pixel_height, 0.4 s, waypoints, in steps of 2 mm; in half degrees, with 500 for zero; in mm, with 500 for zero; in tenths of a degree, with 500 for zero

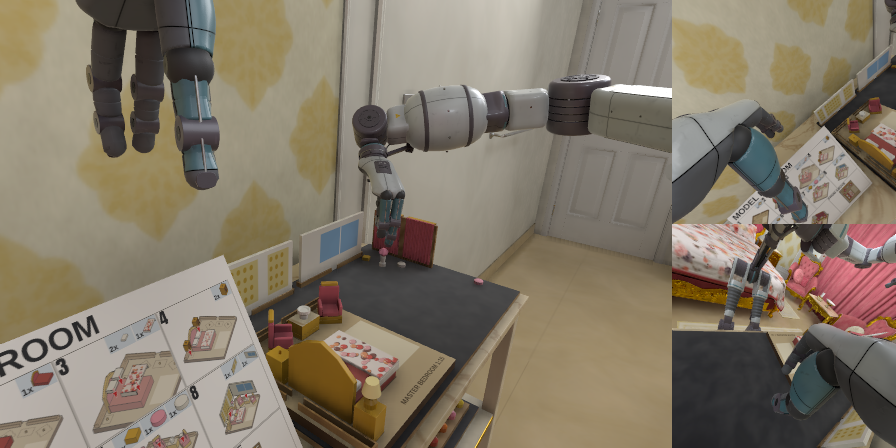R 124 326 863, 1 100 -9, 13 -9 -99, 22, tips 21 29 153, 22 88 155, 8 54 93. L -133 59 326, 0 100 0, 65 0 -76, 119, tips 22 14 152, 30 -130 154, 6 -130 154. Base. Camera 1287, 2 34 94, 100 -5 0

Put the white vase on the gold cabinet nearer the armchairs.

R385228462501500499500t500500500i499500500m500500500 L160146614 B500500500
